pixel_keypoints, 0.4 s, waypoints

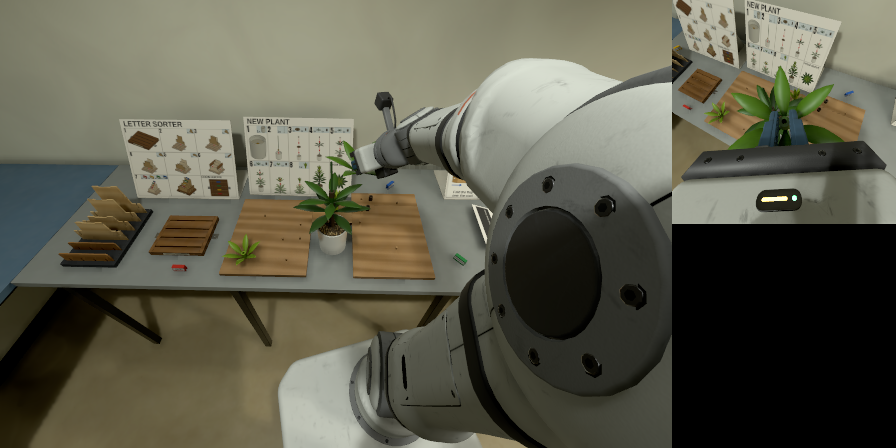R 57 -142 616, -35 -4 94, 88 -37 31, 14. Base. Camera 739, 0 -66 -75

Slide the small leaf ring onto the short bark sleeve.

R545386485515405491522402484 B500500500
